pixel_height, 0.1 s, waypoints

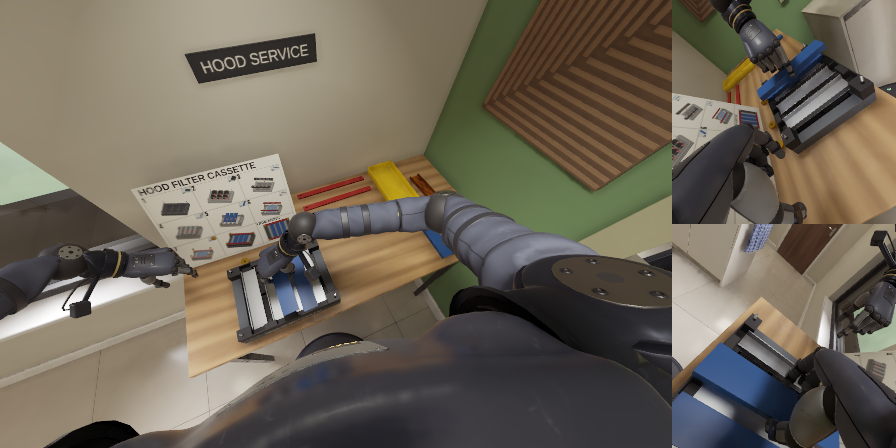R -162 632 212, 0 100 1, -92 0 -38, 25, tips 14 18 124, 15 72 125, 7 45 63, -10 42 56, -22 42 51. L -432 610 198, 0 100 0, -93 0 -38, 40, tips 15 -9 124, 15 -84 126, 6 -44 74, -10 -40 66, -21 -39 60. Base. Head -18 58. Camera 747, 0 85 53, 100 0 0

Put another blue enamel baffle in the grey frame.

R278280093498500500485t501512498i501489498m500500500r500500500l501499501 L180279137500500501499t500500500i500500500m500500500r500500500l500500500 B500500500 E499500
